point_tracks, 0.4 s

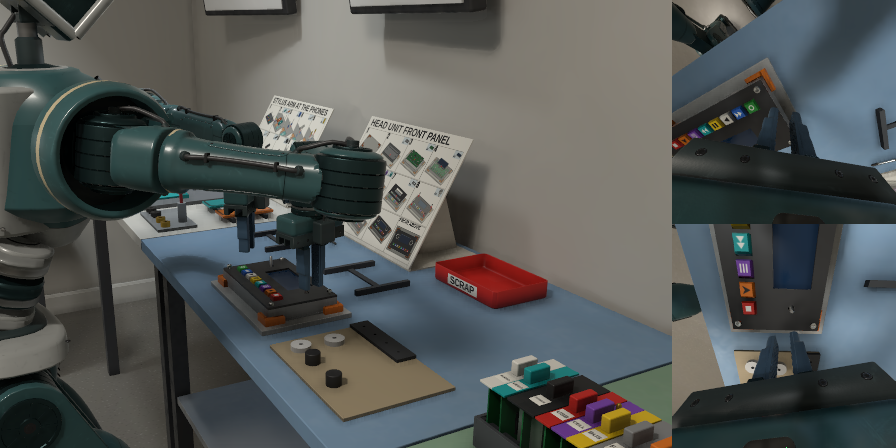R -43 96 1233, 0 96 28, 74 -18 64, 18. L -176 40 1430, 0 96 28, 22 -27 94, 18. Base. Camera 507, 0 -96 -27
0: (309.4, 211.6, 1.200)
1: (301.4, 282.3, 1.221)
2: (318.4, 277.0, 1.245)
10: (243.5, 183.8, 1.397)
11: (249.0, 240.3, 1.448)
12: (242.6, 246.0, 1.412)
base: (0.000, 0.000, 0.000)

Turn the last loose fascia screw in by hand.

0: (316.3, 210.3, 1.213)
1: (316.3, 281.5, 1.228)
2: (317.7, 273.8, 1.264)
10: (236.6, 186.1, 1.383)
11: (234.6, 243.5, 1.431)
12: (243.6, 248.4, 1.401)
